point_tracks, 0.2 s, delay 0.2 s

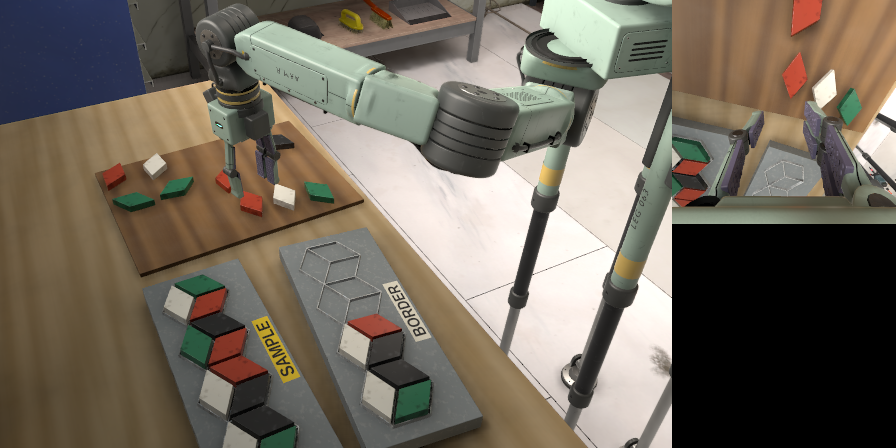R -136 -74 1060, 4 76 65, 73 -47 50, 50. Camera 712, 0 -78 -63
0: (241.1, 113.2, 0.982)
1: (233.9, 187.0, 1.042)
2: (268.1, 168.1, 1.077)

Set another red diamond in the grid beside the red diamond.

0: (220.5, 91.3, 1.059)
1: (212.4, 161.2, 1.118)
2: (245.9, 145.9, 1.153)
